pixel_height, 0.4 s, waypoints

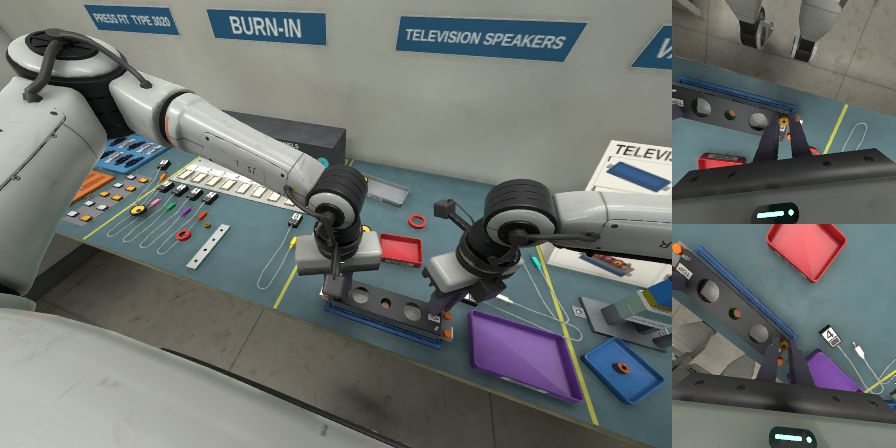R 205 437 180, 0 100 0, 96 0 28, 17. L 3 437 207, 0 100 0, -100 0 -8, 17. Base. Camera 498, 0 74 67, 100 0 0

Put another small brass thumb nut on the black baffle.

R438305060500597500495 L337292060500597500495 B500500500
